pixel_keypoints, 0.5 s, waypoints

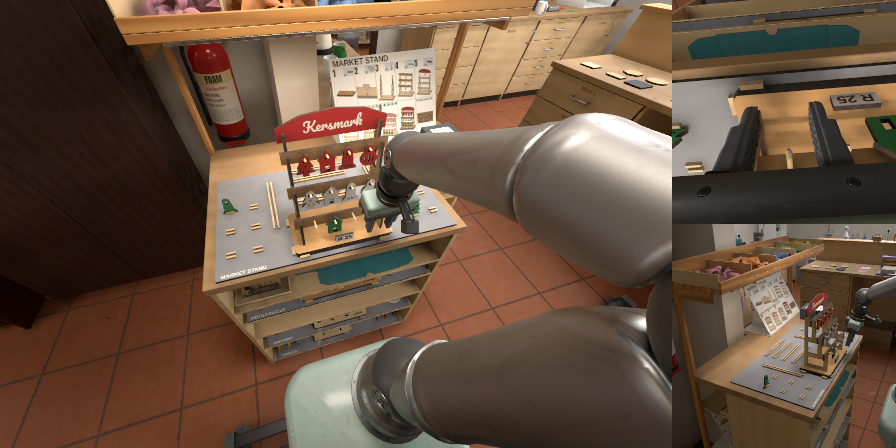R 102 2 591, -6 49 87, -96 21 -19, 38. Base. Camera 550, 0 -65 -76

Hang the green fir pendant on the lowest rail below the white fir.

R604419603593459591573464593 B500500500
